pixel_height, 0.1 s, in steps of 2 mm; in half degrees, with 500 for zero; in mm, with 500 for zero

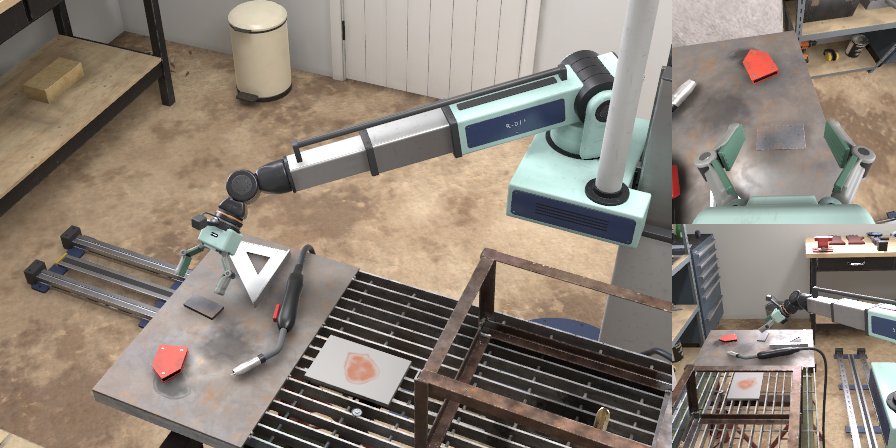R -339 1367 1426, -44 63 -65, -83 0 56, 96. Camera 2235, -2 65 76, 100 4 0

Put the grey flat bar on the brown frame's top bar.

R198285432500500500500
